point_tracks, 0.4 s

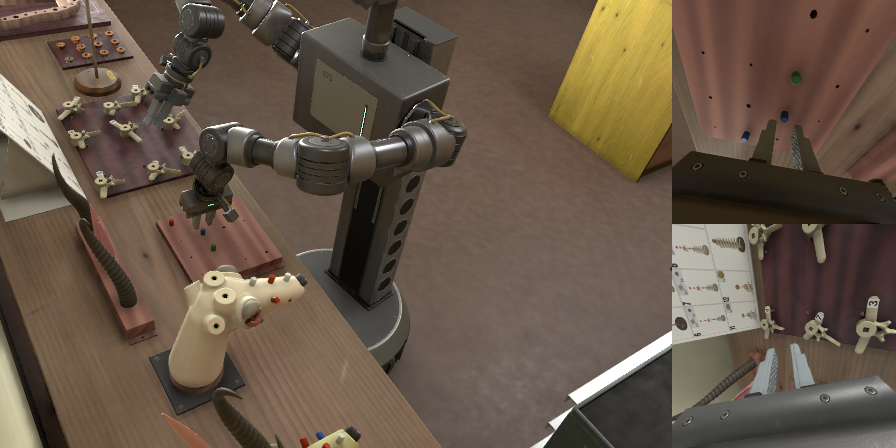R -462 -260 1625, -54 76 35, 55 1 84, 20. L -322 -5 1547, -26 54 80, -83 29 -47, 22. Base. Camera 1162, 13 -72 -68
0: (174.1, 80.4, 1.583)
1: (146.3, 119.2, 1.609)
2: (158.6, 121.4, 1.642)
10: (206.5, 191.8, 1.451)
11: (193.2, 223.4, 1.537)
12: (209.5, 218.3, 1.556)
base: (0.000, 0.000, 0.000)

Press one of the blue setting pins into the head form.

0: (174.2, 80.4, 1.583)
1: (146.4, 119.2, 1.608)
2: (158.6, 121.4, 1.642)
10: (206.9, 195.6, 1.459)
11: (193.7, 226.8, 1.545)
12: (209.9, 221.7, 1.565)
